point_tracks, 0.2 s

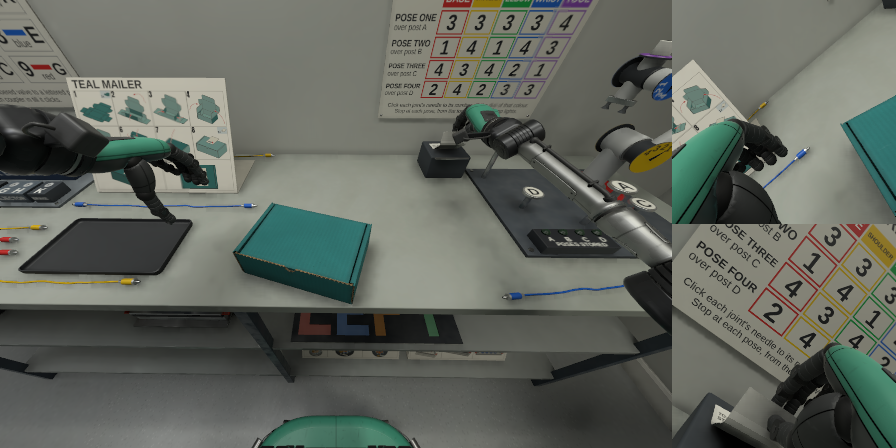R 351 -263 648, 1 5 100, 0 -100 5, 5, tips 16 37 123, 21 56 125, 4 58 125, -12 54 122, -27 55 110. L -263 -48 390, 11 61 79, -21 79 -58, 76, tips 15 -1 125, 21 -93 126, 4 -92 125, -12 -93 121, -28 -94 107. Base. Head 0 36. Camera 415, 0 -70 -71
0: (483.5, 109.1, 0.528)
1: (456.6, 136.4, 0.647)
2: (456.4, 128.1, 0.649)
3: (0.016, 0.037, 0.123)
4: (0.021, 0.056, 0.125)
5: (0.004, 0.058, 0.125)
6: (-0.012, 0.054, 0.122)
7: (-0.027, 0.055, 0.110)
10: (125.1, 131.3, 0.295)
11: (166.0, 216.8, 0.362)
12: (199.3, 176.9, 0.417)
13: (0.015, -0.001, 0.125)
14: (0.021, -0.093, 0.126)
15: (0.004, -0.092, 0.125)
16: (-0.012, -0.093, 0.121)
17: (-0.028, -0.094, 0.107)
base: (0.000, 0.000, 0.000)
head: (0.000, 0.622)

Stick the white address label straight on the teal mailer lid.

0: (484.9, 98.2, 0.523)
1: (457.5, 126.9, 0.642)
2: (457.4, 120.0, 0.643)
3: (0.016, 0.042, 0.122)
4: (0.021, 0.053, 0.123)
5: (0.004, 0.057, 0.124)
6: (-0.012, 0.053, 0.122)
10: (125.5, 131.4, 0.296)
11: (166.2, 216.8, 0.362)
12: (199.5, 176.9, 0.418)
17: (-0.027, -0.093, 0.108)
